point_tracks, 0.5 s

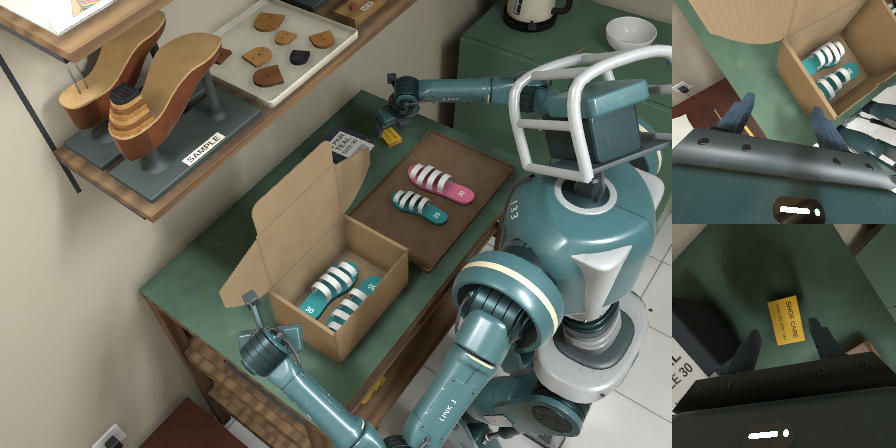R 153 -269 1762, -12 31 94, 88 -40 24, 67. L -116 213 1216, 0 3 100, 99 -15 0, 78. Base. Camera 1250, -9 -63 -77
0: (398.3, 107.2, 1.649)
1: (375.8, 133.4, 1.752)
2: (402.3, 122.2, 1.773)
10: (268.6, 342.6, 1.096)
11: (300.3, 328.9, 1.216)
12: (250.5, 336.2, 1.216)
base: (0.000, 0.000, 0.000)

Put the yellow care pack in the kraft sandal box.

0: (397.7, 111.3, 1.673)
1: (375.4, 136.8, 1.775)
2: (401.4, 125.6, 1.797)
10: (268.6, 342.6, 1.096)
11: (300.4, 328.9, 1.216)
12: (250.5, 336.3, 1.216)
